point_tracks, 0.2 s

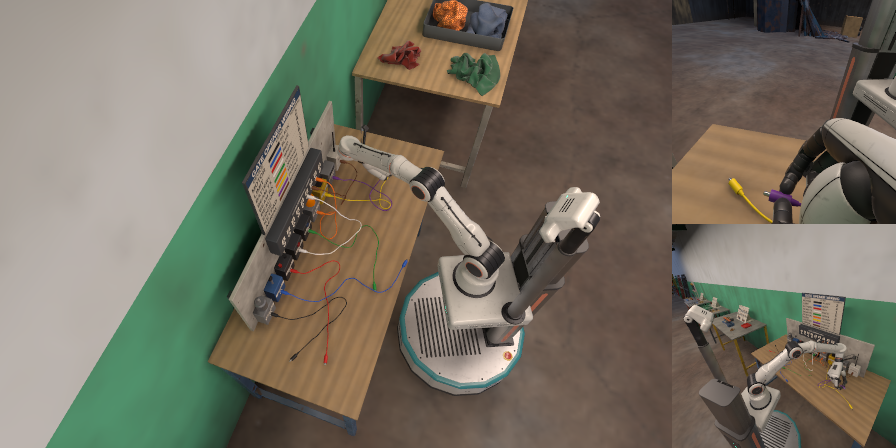R 243 -266 2138, 25 6 97, 88 39 -25, 0, tips 24 52 155, 26 80 157, 10 64 90, -15 61 80, -31 59 72. Base. Camera 1819, -5 -50 -87
0: (384.1, 160.3, 2.022)
1: (385.9, 164.4, 2.141)
2: (389.9, 166.0, 2.136)
3: (0.024, 0.052, 0.155)
4: (0.026, 0.080, 0.157)
5: (0.010, 0.064, 0.090)
6: (-0.015, 0.061, 0.080)
7: (-0.031, 0.059, 0.072)
base: (0.000, 0.000, 0.000)

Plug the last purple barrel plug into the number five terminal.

0: (383.2, 164.0, 1.975)
1: (384.3, 168.2, 2.094)
2: (388.8, 169.0, 2.090)
3: (0.025, 0.064, 0.150)
4: (0.028, 0.069, 0.152)
5: (0.010, 0.064, 0.089)
6: (-0.015, 0.061, 0.079)
7: (-0.030, 0.059, 0.073)
